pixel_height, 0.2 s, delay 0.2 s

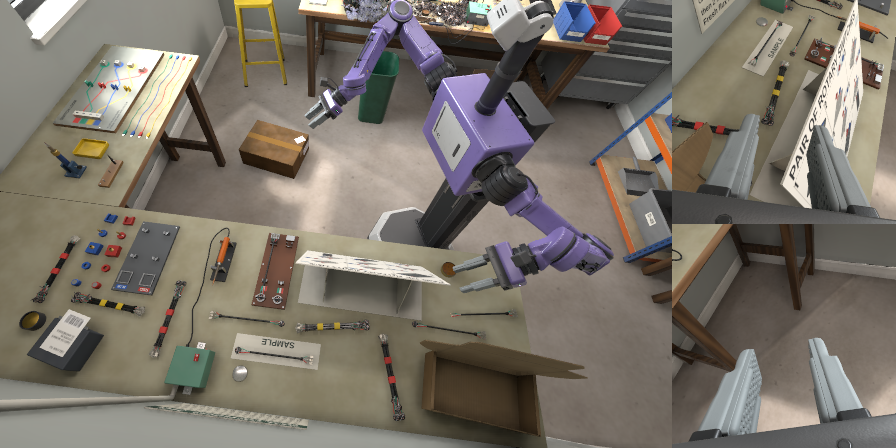R -48 868 920, -75 60 -26, -33 0 94, 40. L 342 698 238, -79 61 -12, -15 0 99, 40. Base. Camera 1057, 5 88 47, 100 -6 0

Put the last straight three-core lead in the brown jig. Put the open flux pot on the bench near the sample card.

R310119190500500500500 L462278359 B462495644
